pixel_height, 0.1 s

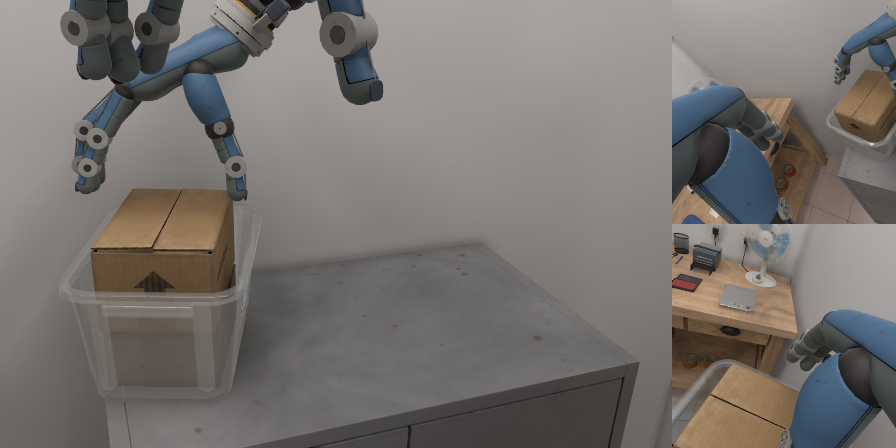R -223 324 899, -4 97 -23, -100 -5 -5, 154, tips 26 -23 193, 37 173 195, 7 174 196, -22 174 191. L -65 90 519, 0 100 0, 91 0 -42, 154, tips 26 17 196, 37 -167 198, 7 -168 200, -22 -169 194. Camera 581, 1 39 92, 100 -3 0

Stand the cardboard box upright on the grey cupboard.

R162188249500500500500t500500500i500500500m500500500r500500500 L240059490
